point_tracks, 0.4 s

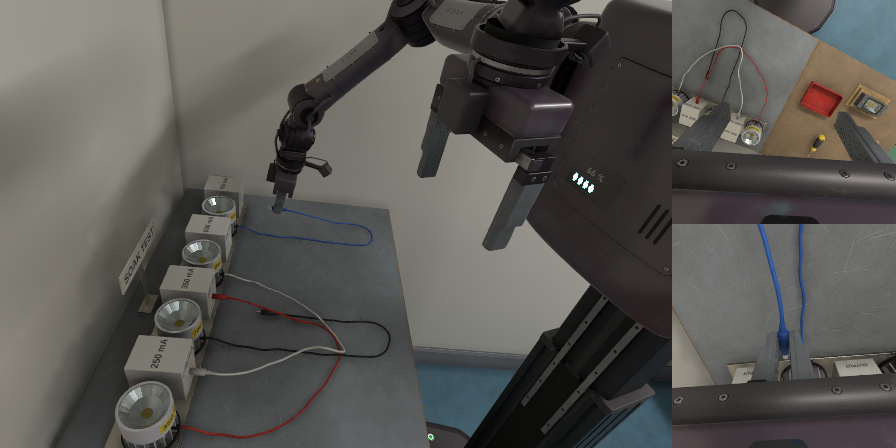R -147 -44 1068, -29 75 60, 0 62 -78, 10. L 122 -26 411, -13 78 61, 35 61 -71, 110. Base. Camera 719, 13 -78 -61
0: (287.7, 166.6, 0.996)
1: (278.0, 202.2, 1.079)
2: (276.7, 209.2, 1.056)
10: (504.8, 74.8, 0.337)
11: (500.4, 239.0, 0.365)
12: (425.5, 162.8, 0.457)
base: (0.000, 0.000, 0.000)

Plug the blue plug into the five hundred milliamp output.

0: (274.9, 188.7, 0.930)
1: (265.5, 226.2, 1.009)
2: (264.4, 231.6, 0.993)
10: (503.6, 74.9, 0.338)
11: (499.4, 239.0, 0.365)
12: (424.7, 162.8, 0.457)
